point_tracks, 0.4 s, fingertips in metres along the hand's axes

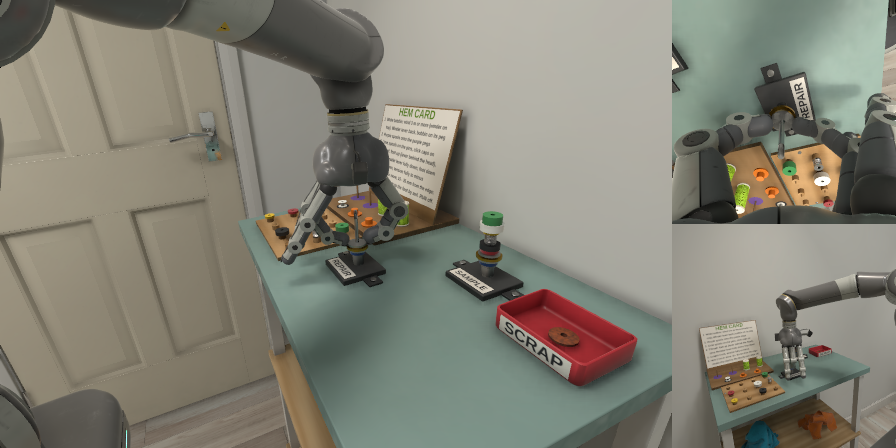R 32 29 582, 8 92 38, -100 9 -1, 22, tips 0 -25 158, 30 108 170, 0 20 160, -30 95 176. Base. Camera 300, -8 -92 -38
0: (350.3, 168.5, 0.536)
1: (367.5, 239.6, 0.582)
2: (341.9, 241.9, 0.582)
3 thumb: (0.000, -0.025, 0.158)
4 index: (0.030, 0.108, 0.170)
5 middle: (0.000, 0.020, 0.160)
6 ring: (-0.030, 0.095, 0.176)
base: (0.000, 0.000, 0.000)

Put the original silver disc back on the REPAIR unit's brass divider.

0: (350.3, 168.4, 0.536)
1: (369.6, 239.4, 0.582)
2: (339.9, 242.0, 0.582)
3 thumb: (0.000, -0.028, 0.158)
4 index: (0.030, 0.113, 0.167)
5 middle: (0.000, 0.024, 0.160)
6 ring: (-0.030, 0.104, 0.171)
